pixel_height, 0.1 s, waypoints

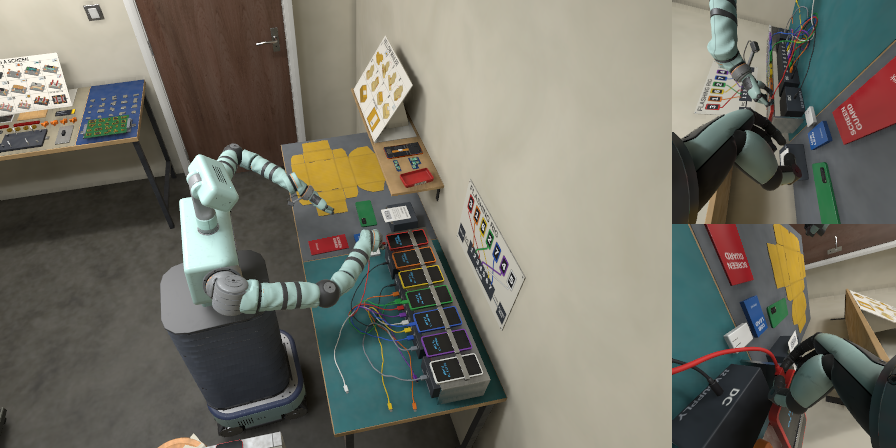R 136 1506 1234, 52 85 10, -20 0 98, 3, tips 15 28 90, 16 48 92, 6 38 52. L -75 1491 1407, 53 81 27, -64 17 75, 7, tips 15 -25 90, 15 -54 91, 6 -37 62. Base. Camera 1635, -3 75 67, 100 3 0

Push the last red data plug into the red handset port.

R382243129500500499498t501507496i500492495m500500500 L329210145500500500501t501500500i500500500m500500500 B500500500
